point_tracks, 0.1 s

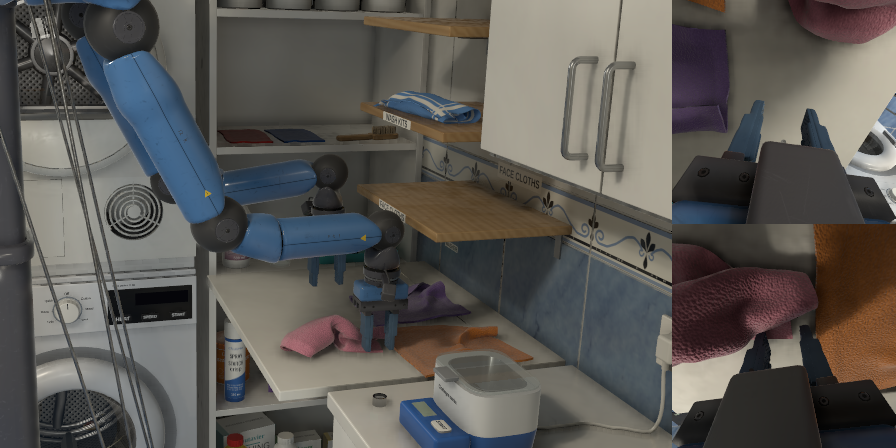R 80 227 1755, -4 97 25, 96 -3 28, 36. L -20 113 1898, -3 97 25, -95 5 -31, 45. Base. Camera 677, 3 -97 -25
0: (380.2, 282.1, 1.725)
1: (363.2, 342.7, 1.747)
2: (390.7, 340.6, 1.763)
10: (327.0, 221.2, 1.869)
11: (310.2, 278.4, 1.888)
12: (340.0, 276.3, 1.908)
base: (0.000, 0.000, 0.000)

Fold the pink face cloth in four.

0: (380.2, 282.7, 1.726)
1: (363.2, 343.3, 1.748)
2: (390.7, 341.2, 1.764)
